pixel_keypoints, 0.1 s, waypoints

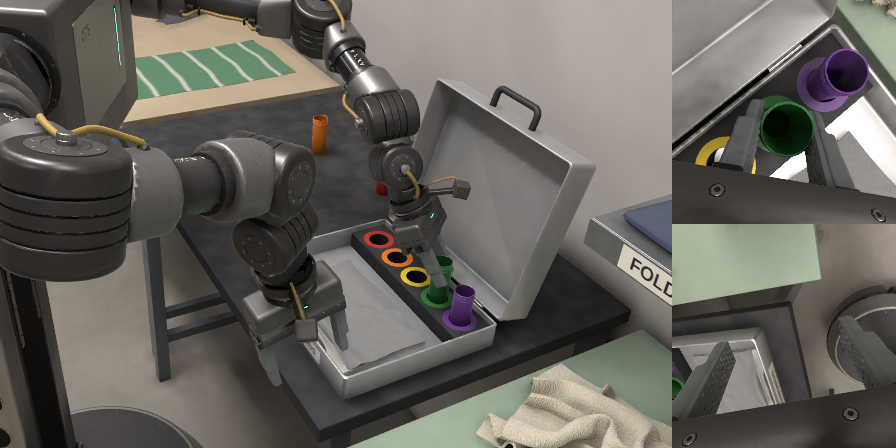R -35 166 966, 14 76 63, -86 41 -30, 85. L 179 82 1297, 41 85 33, -38 49 -79, 33. Base. Camera 863, 6 -83 -55

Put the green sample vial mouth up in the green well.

R453595500507667500434725501 L577492505602586515605576496 B500500500
